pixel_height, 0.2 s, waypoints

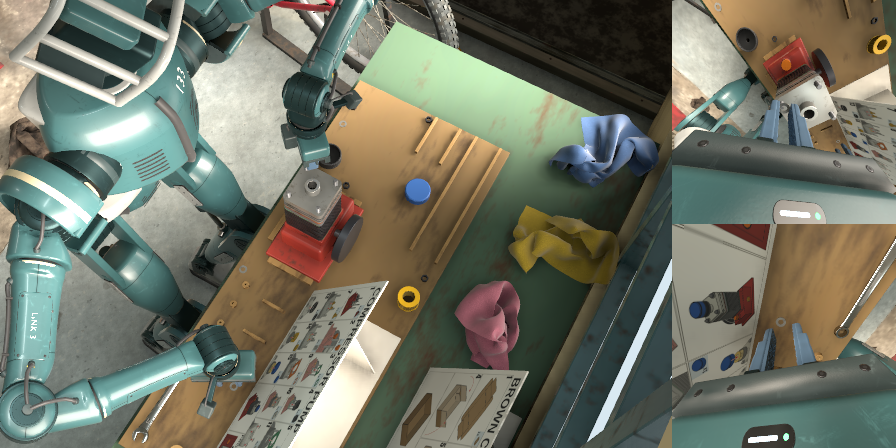R -208 1638 414, 0 100 1, -100 0 0, 25. L -56 1442 767, 0 100 -1, 26 -1 -97, 14. Base. Camera 1696, -1 91 40, 100 1 0

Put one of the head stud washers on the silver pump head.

R228379057500501500500 L305163232501500500486 B500500500
